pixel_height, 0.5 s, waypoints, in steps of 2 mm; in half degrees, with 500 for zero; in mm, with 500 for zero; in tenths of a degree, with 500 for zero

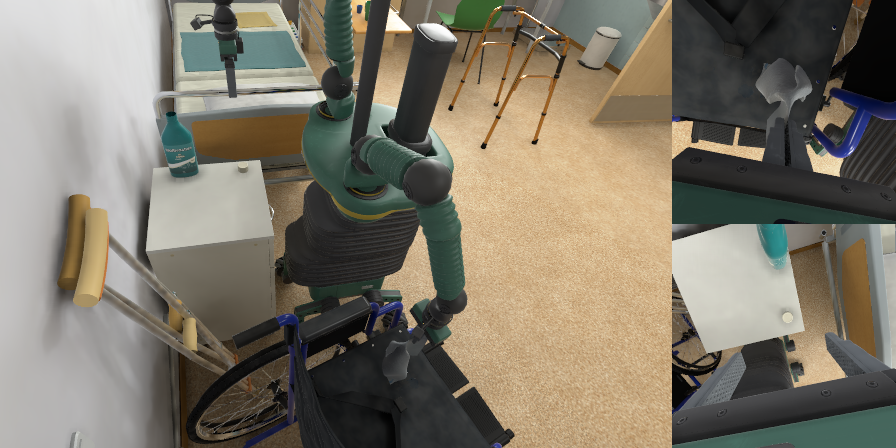R -269 625 1152, 0 100 0, -24 0 97, 110. L 332 1024 523, -7 99 11, -49 -13 86, 3. Base. Camera 1708, 7 73 68, 100 -10 0

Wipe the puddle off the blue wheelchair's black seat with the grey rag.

R230083541 L415336342500500500502 B500500500
